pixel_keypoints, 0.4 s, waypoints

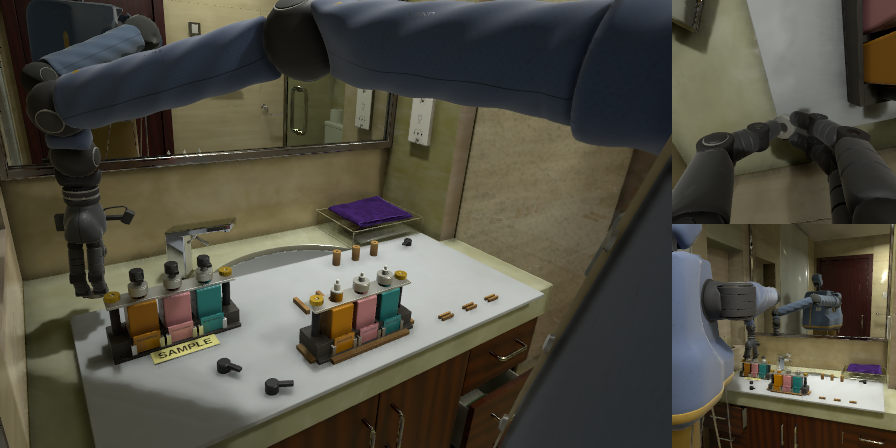R -486 122 879, -7 93 37, 31 37 -88, 10, tips 0 -15 173, 15 16 176, -15 18 176. Base. Camera 1348, 6 -93 -37

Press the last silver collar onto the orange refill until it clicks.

R254429452264516449262522457t500516493i500486495m500485495
